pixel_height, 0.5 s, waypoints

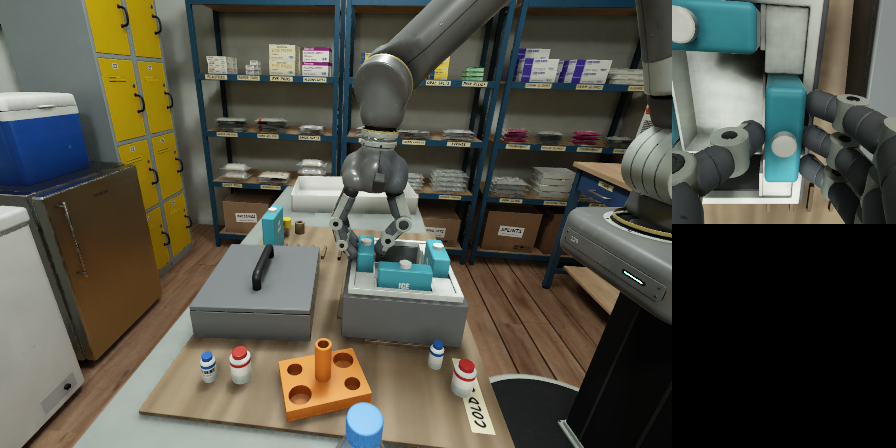R 63 279 568, -5 100 -3, -99 -5 10, 28, tips 0 -27 176, 30 24 178, 0 24 178, -30 24 179. Base. Camera 418, 1 39 92, 100 -2 0

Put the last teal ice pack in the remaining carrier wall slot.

R365229165500500500513t500493500i500507500m500507500r500508500 B500500500
